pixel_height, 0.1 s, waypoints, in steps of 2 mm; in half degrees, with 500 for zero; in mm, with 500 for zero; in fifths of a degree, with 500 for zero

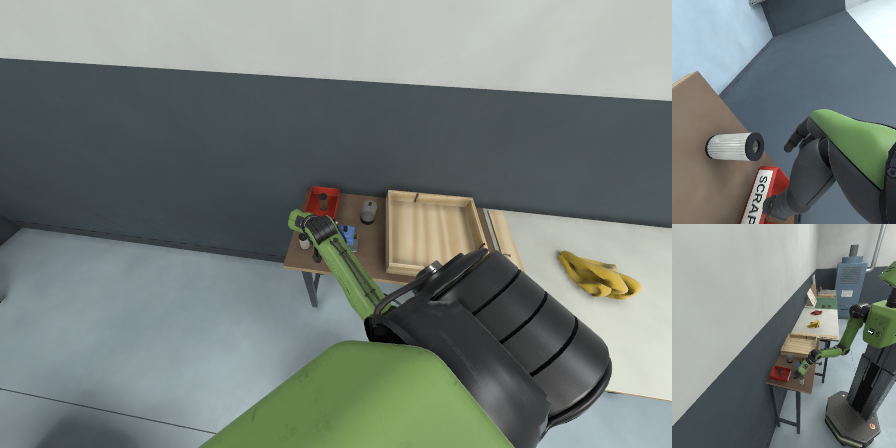R -99 640 460, 21 77 60, -94 0 33, 44, tips 15 6 124, 15 88 125, 7 43 74, -10 40 66. Head -34 54. Camera 1582, 0 81 58, 100 0 0

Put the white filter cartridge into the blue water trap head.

R300237470500489500501t500500500i500500500m500500500r500500500 E502499
